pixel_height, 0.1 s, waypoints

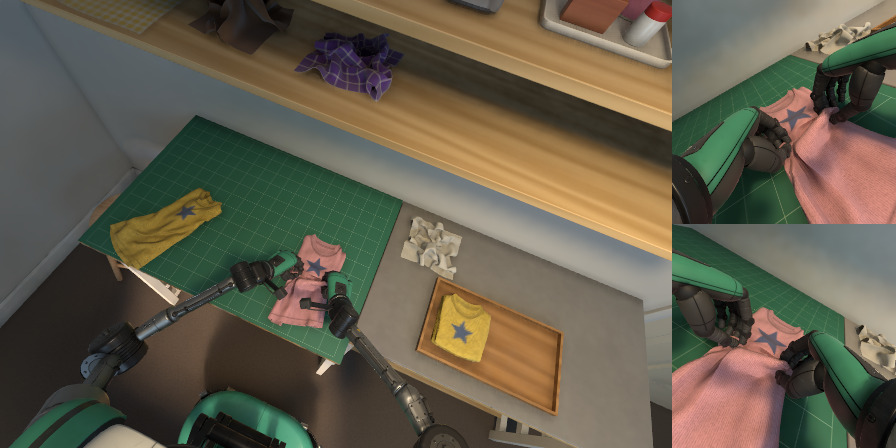R 80 989 322, -24 95 20, 23 -14 96, 4, tips 17 43 121, 22 61 125, 4 62 124, -12 60 121, -27 60 109. L -10 989 357, 32 95 -4, -54 14 -83, 0, tips 17 -47 120, 21 -60 125, 4 -57 123, -12 -57 121, -27 -57 110. Base. Camera 1007, 10 87 48, 99 -12 0

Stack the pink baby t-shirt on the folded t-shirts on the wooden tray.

R323286017499500501496t501515494i499487496m500494498r500499500l500499500 L295274017498501500501t501489495i499511496m500503499r500501499l500500500 B500500500
